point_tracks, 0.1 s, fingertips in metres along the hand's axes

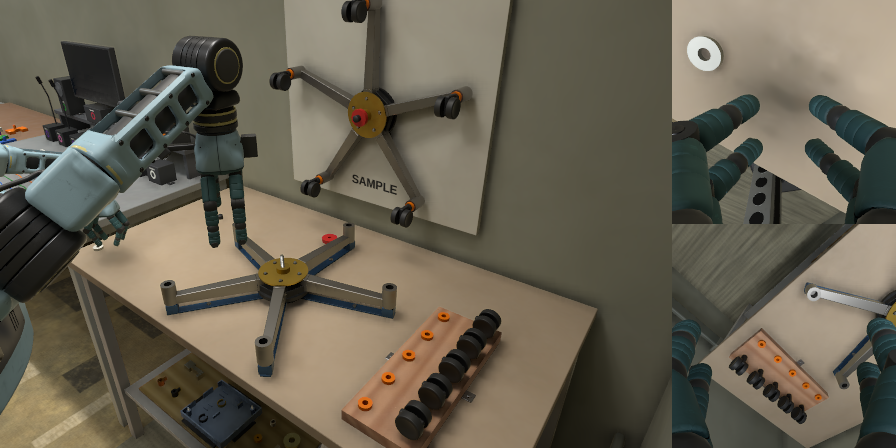R -164 -12 710, 1 89 46, -20 -45 87, 112, tips 19 -66 131, 19 66 131, -19 66 131, -19 -66 131. L -648 42 1347, 2 89 46, 100 -1 -1, 33, tips 19 25 131, 19 -25 131, -19 -24 131, -19 25 131. Base. Camera 715, -1 -89 -46
0: (216.8, 138.0, 0.655)
1: (226.9, 235.5, 0.653)
2: (226.8, 197.4, 0.767)
3 thumb: (0.019, -0.066, 0.131)
4 index: (0.019, 0.066, 0.131)
5 middle: (-0.019, 0.066, 0.131)
6 ring: (-0.019, -0.066, 0.131)
10: (98.9, 199.4, 1.292)
11: (118.5, 237.4, 1.346)
12: (100.0, 237.7, 1.347)
13 thumb: (0.019, 0.025, 0.131)
14 index: (0.019, -0.025, 0.131)
15 middle: (-0.019, -0.024, 0.131)
16 ring: (-0.019, 0.025, 0.131)
base: (0.000, 0.000, 0.000)

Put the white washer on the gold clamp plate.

0: (217.0, 137.8, 0.655)
1: (227.1, 235.4, 0.653)
2: (226.9, 197.2, 0.767)
10: (84.5, 199.2, 1.313)
11: (104.8, 236.0, 1.371)
12: (85.5, 237.3, 1.366)
14 index: (0.019, -0.024, 0.131)
